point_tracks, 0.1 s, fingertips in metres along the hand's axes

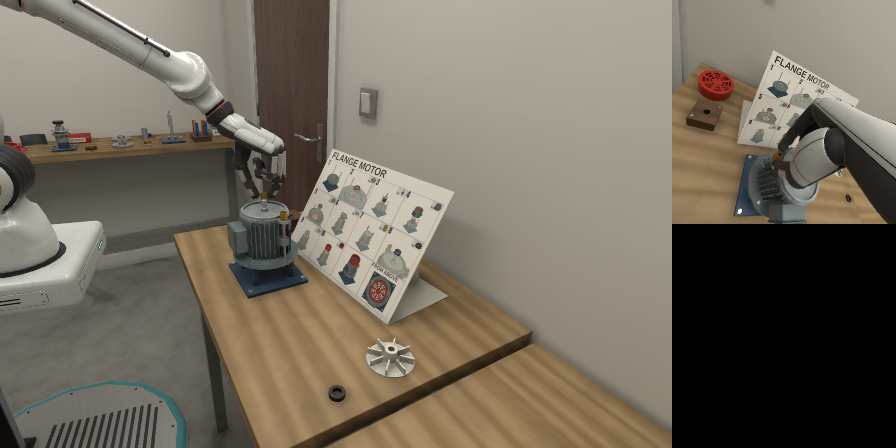R -176 -80 936, -2 91 41, 98 -6 17, 7, tips 22 46 176, 23 86 178, 10 63 99, -13 58 89, -31 58 80. Base. Camera 512, 3 -91 -41
0: (259.5, 140.9, 0.887)
1: (257.1, 190.4, 0.934)
2: (268.3, 189.9, 0.939)
3 thumb: (0.022, 0.046, 0.176)
4 index: (0.023, 0.086, 0.178)
5 middle: (0.010, 0.063, 0.099)
6 ring: (-0.013, 0.058, 0.089)
7 little: (-0.031, 0.058, 0.080)
base: (0.000, 0.000, 0.000)

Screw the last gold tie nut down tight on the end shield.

0: (259.5, 141.0, 0.887)
1: (258.3, 190.4, 0.935)
2: (267.1, 190.0, 0.938)
3 thumb: (0.007, 0.052, 0.176)
4 index: (0.036, 0.081, 0.178)
5 middle: (0.010, 0.063, 0.098)
6 ring: (-0.014, 0.058, 0.089)
7 little: (-0.030, 0.058, 0.080)
